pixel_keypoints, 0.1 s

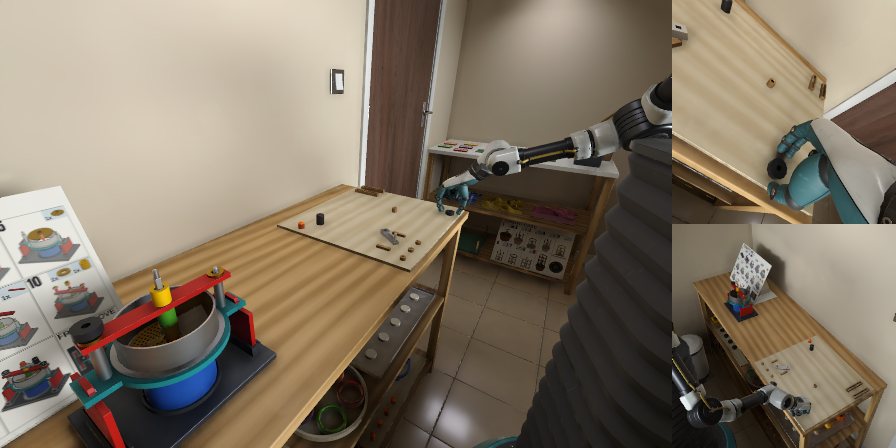R 384 -51 1078, -2 91 42, -83 -25 50, 41, tips 15 19 125, 23 75 125, 6 75 125, -10 40 66, -21 39 60. Base. Camera 425, 2 -91 -41

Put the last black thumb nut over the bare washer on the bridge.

R619426502620481505604476500t500506500i500496500m500495500r500500499l500500500 B500500500
